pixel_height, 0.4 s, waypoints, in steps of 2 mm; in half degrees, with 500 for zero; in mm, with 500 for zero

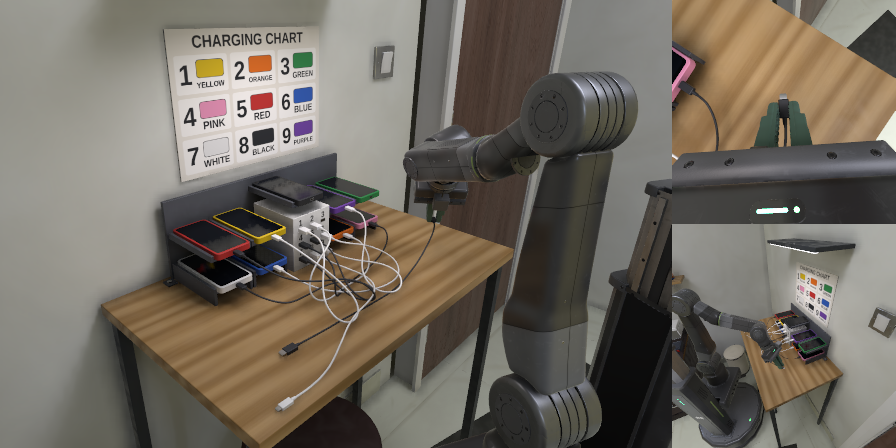R 240 447 1051, 4 87 50, 100 0 -8, 11. Camera 1384, 1 41 91, 100 -2 0

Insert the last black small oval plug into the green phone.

R418197488501450500489
